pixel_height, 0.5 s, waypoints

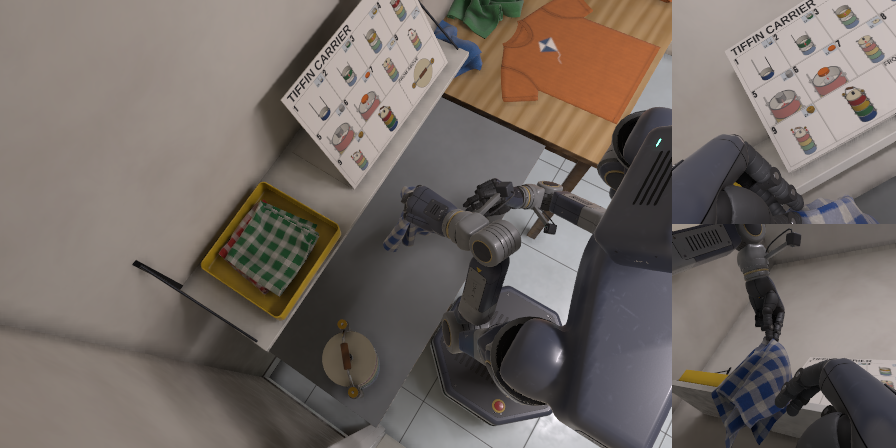R 187 1224 463, -94 17 -28, -20 -98 7, 50, tips 15 14 125, 23 79 126, 7 79 125, -10 40 66, -22 39 59. L 46 1018 411, -22 91 34, 77 38 -52, 0, tips 15 -37 125, 24 -49 125, 3 -47 124, -11 -43 56, -22 -42 51. Base. Camera 1484, -12 93 34, 99 13 0

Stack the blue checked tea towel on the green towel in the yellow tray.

R468207264485482473494t500505499i501497500m500497500r500500499l500500499 L417202465t503477490i496511495m502508495r500500500l500500500 B500500500
